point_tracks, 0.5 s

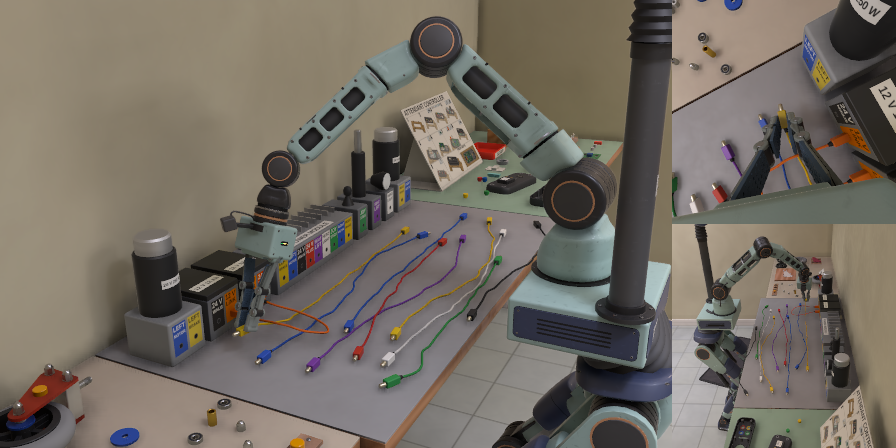R -161 174 1334, -22 97 4, -75 -20 63, 12. Base. Camera 661, -3 -94 -33
0: (261.0, 254.1, 1.329)
1: (252.7, 320.4, 1.323)
2: (240.8, 315.5, 1.344)
base: (0.000, 0.000, 0.000)

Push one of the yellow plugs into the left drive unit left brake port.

0: (260.2, 251.1, 1.303)
1: (242.6, 315.3, 1.312)
2: (238.7, 310.9, 1.329)
